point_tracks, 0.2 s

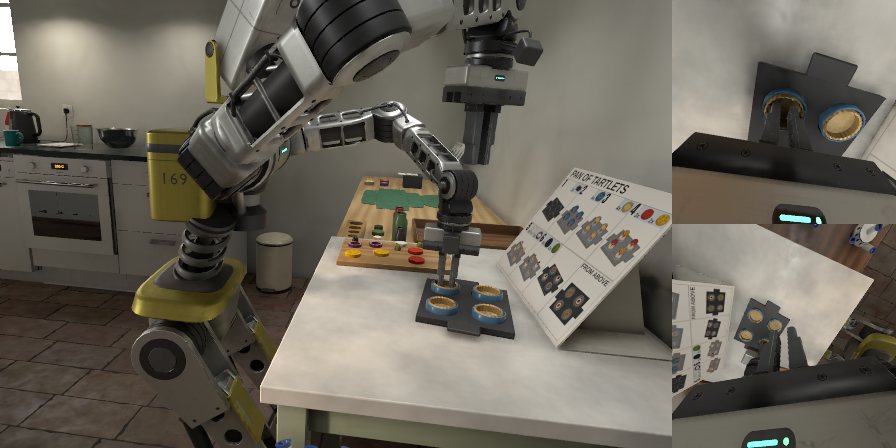R 205 -99 618, -5 97 25, -90 7 -44, 12. L 233 124 899, -5 97 25, 96 11 -25, 12. Base. Camera 362, 5 -97 -25
0: (486.8, 67.8, 0.588)
1: (483.8, 155.1, 0.625)
2: (467.4, 155.1, 0.611)
10: (451.8, 226.9, 0.869)
11: (452.8, 282.7, 0.895)
12: (437.5, 280.5, 0.903)
base: (0.000, 0.000, 0.000)

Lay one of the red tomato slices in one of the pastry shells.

0: (486.9, 68.0, 0.589)
1: (483.9, 155.3, 0.625)
2: (467.6, 155.3, 0.612)
10: (452.2, 223.8, 0.867)
11: (453.2, 279.9, 0.893)
12: (437.9, 277.7, 0.901)
